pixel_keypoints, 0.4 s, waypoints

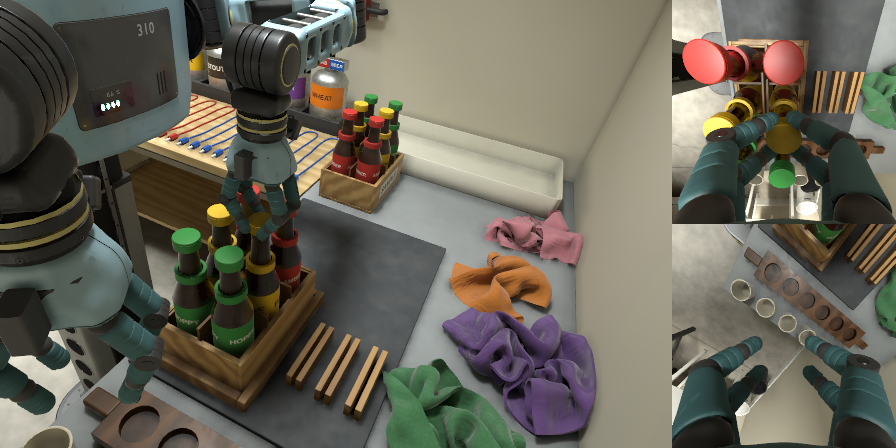R -187 113 317, -11 80 59, 98 -3 22, 43, tips 18 -30 131, 19 29 131, -19 29 131, -19 -29 131. L -105 -3 581, -11 80 59, 90 33 -28, 6, tips 21 9 129, 19 -13 130, -19 -13 130, -19 13 130. Base. Camera 608, 11 -80 -59

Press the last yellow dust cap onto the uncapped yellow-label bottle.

R209540500214723501298711498i500500500m500500500r500500500 L426391512431508512419501509t497491496i500515493m500515494r500484493 B500500500
